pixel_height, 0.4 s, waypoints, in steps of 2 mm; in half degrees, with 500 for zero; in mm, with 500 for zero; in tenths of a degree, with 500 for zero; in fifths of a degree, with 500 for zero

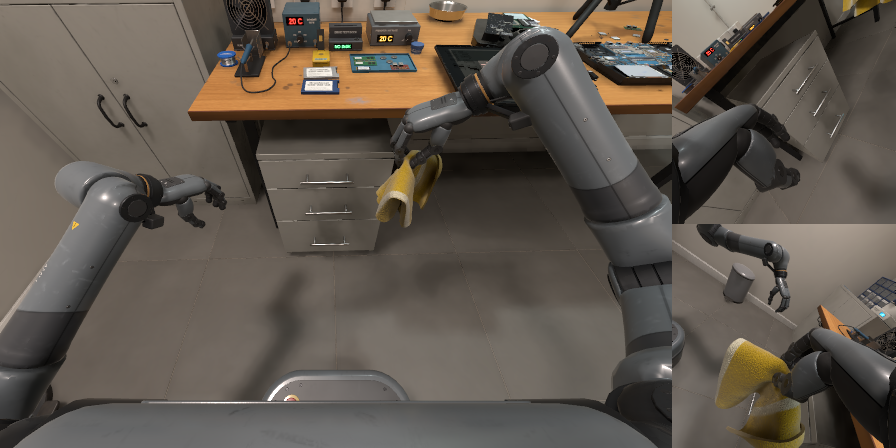R 152 328 411, -10 99 2, -98 -10 16, 3, tips 23 43 121, 25 65 126, 6 60 124, -13 56 121. L -300 459 382, 4 99 9, -48 10 -87, 44, tips 16 -17 124, 26 -77 125, 6 -77 125, -15 -77 121. Base. Head 0 53. Camera 1067, 0 80 61, 100 0 0

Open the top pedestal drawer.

R411152380500500500497t498523488i498477491m500492496r500501500 L244205299528484494501t501499500i500501500m500500500r500501500 B500500500
